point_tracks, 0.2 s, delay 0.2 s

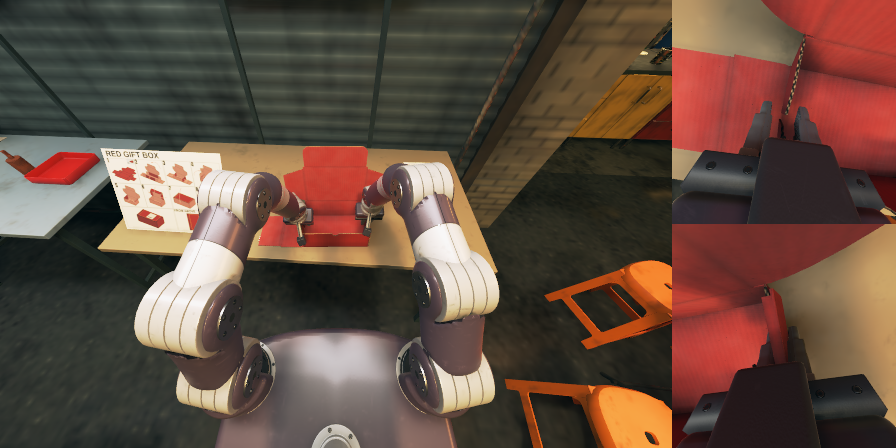R 115 -13 875, 0 32 95, 100 0 0, 13. L -124 -8 842, 0 17 98, 100 0 0, 31. Base. Head 0 51. Camera 706, 0 -62 -78
0: (369.1, 207.8, 0.762)
1: (360.3, 219.7, 0.875)
2: (368.7, 219.7, 0.876)
10: (296.8, 214.0, 0.724)
11: (308.9, 220.8, 0.842)
12: (295.3, 220.8, 0.842)
base: (0.000, 0.000, 0.000)
head: (-0.002, 0.899)

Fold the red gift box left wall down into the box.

0: (368.9, 209.4, 0.769)
1: (361.1, 221.4, 0.882)
2: (367.8, 221.5, 0.882)
10: (280.5, 201.5, 0.667)
11: (293.3, 213.4, 0.783)
12: (283.7, 213.4, 0.783)
